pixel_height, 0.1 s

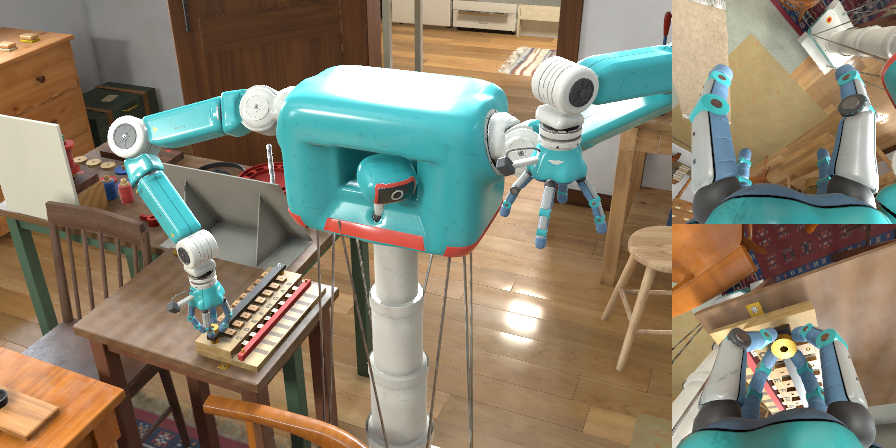R -348 1080 1414, 2 100 0, -1 0 100, 26, tips 0 -19 124, 20 0 124, 0 20 124, -19 0 124. L 298 603 1024, 0 100 -1, -90 0 44, 126, tips 0 73 123, 73 0 123, 0 -73 123, -73 0 123. Base. Camera 1162, -3 50 86, 100 6 0

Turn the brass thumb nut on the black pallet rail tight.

R211326081500554500483t500502500i495500500m500496500r504500499 L551217559 B500500500
